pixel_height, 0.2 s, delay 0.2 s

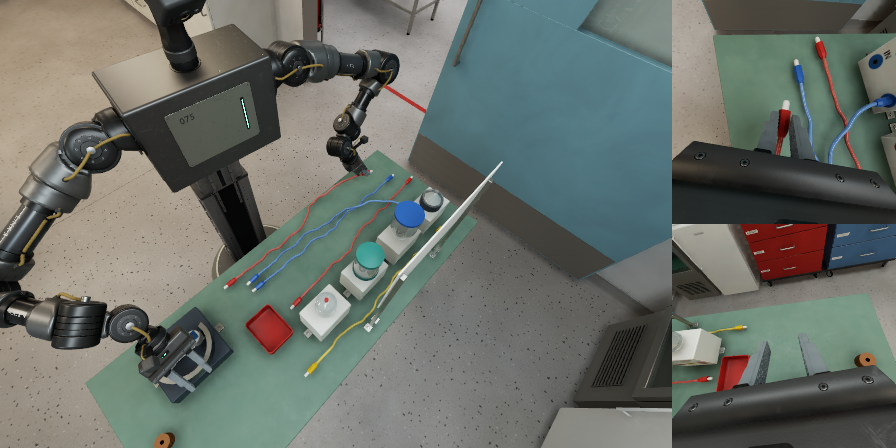R -281 838 55, 60 67 -45, -60 0 -80, 40. L 178 1002 835, 57 80 15, 38 -10 -92, 16. Base. Camera 1077, 5 87 50, 100 -6 0

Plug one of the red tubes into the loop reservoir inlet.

R197376239 L371182083503539502484 B500500500
